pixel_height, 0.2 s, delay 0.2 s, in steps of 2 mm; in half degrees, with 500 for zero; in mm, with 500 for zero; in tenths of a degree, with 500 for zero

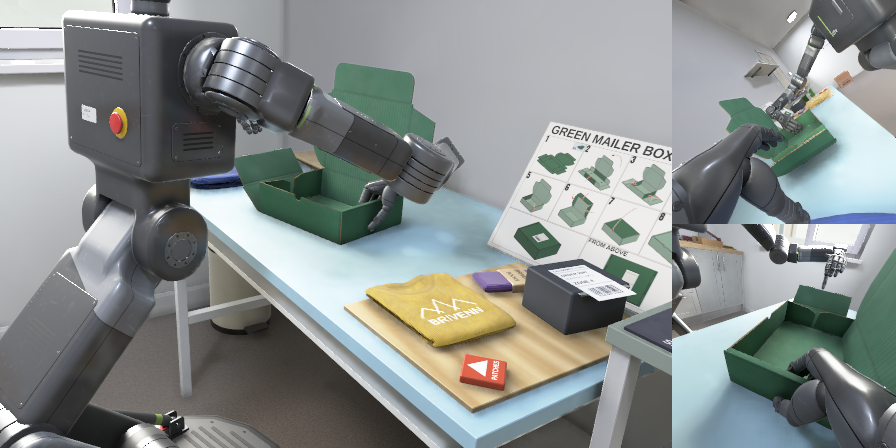R 88 466 1290, -35 88 -30, -76 -8 64, 7, tips 15 35 124, 21 56 124, 4 58 123, -12 54 121, -28 61 109. L -247 354 1615, 39 84 -38, -61 54 58, 96, tips 15 12 123, 21 -106 124, 4 -106 125, -12 -107 122, -28 -104 102. Base. Camera 1253, 1 34 94, 100 -4 0

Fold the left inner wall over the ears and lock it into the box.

R365231385491502507493t502512496i500496499m500499500r500500499l501500500 L240144441506500505498t500492501i500508501m500504500r500503500l500501502 B500500500
